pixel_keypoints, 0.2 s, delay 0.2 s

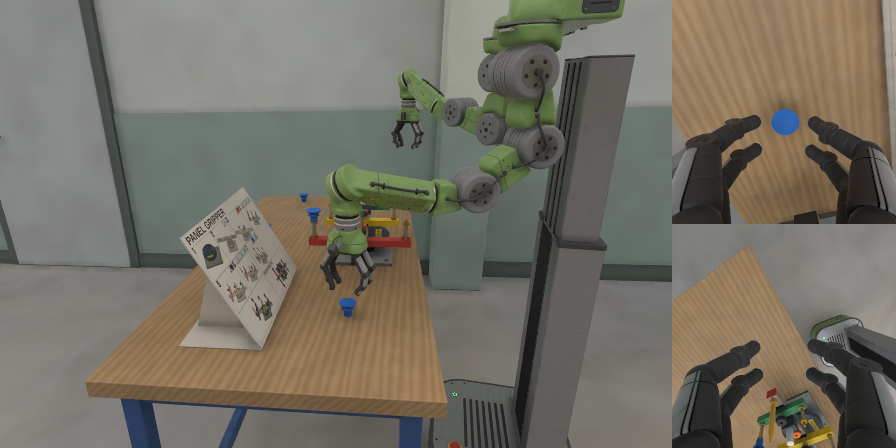R 297 -332 1760, 2 94 33, 82 17 -54, 52, tips 18 -34 147, 18 34 147, -18 34 146, -18 -34 147. L 29 148 1038, 2 94 33, -90 -13 43, 52, tips 19 34 147, 18 -34 146, -18 -34 147, -18 34 146. Base. Camera 572, -2 -94 -33

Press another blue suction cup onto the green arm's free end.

R571336500561379502579381498t500500500i500500500m500500500r500500500 L510549519497609520525619517t500500500i500500500m500500500r500500500 B500500500
